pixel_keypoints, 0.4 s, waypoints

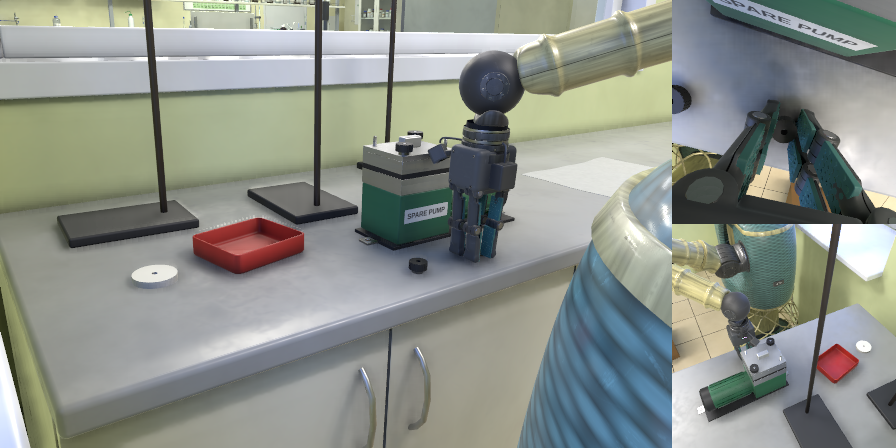R 203 29 852, -3 95 33, 83 -16 54, 21. Camera 320, 2 -95 -32

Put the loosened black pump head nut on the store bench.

R644410501622533497648524505
